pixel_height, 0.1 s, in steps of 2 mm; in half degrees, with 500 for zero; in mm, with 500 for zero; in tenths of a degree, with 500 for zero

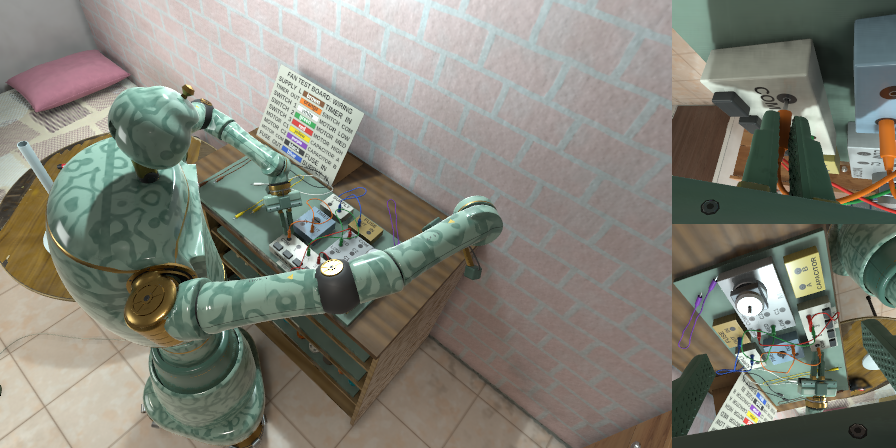R 247 770 558, -27 92 28, -73 0 -68, 110. L -75 1066 840, 22 76 -61, 94 0 34, 9. Base. Camera 1948, 6 77 63, 100 -7 0

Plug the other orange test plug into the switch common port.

R419252589 L287231438500500500491 B500500500
